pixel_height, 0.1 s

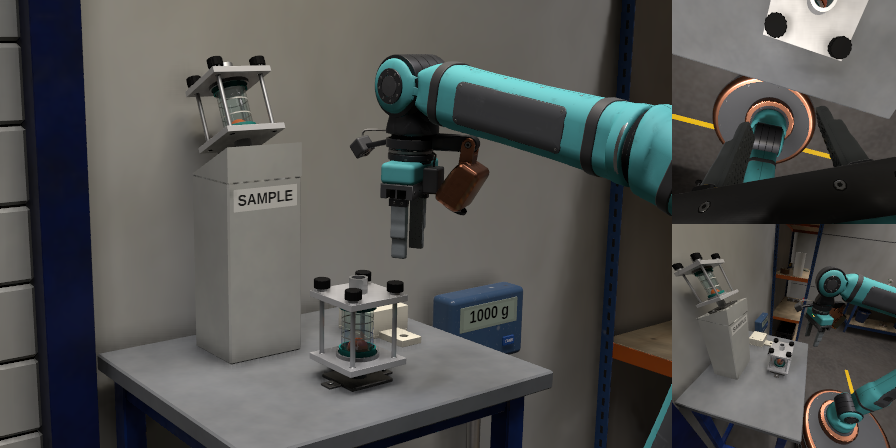R 104 290 1325, -1 100 0, 40 0 92, 62. Camera 529, 0 19 98, 100 -1 0

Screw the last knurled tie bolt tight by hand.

R418250231500500499538
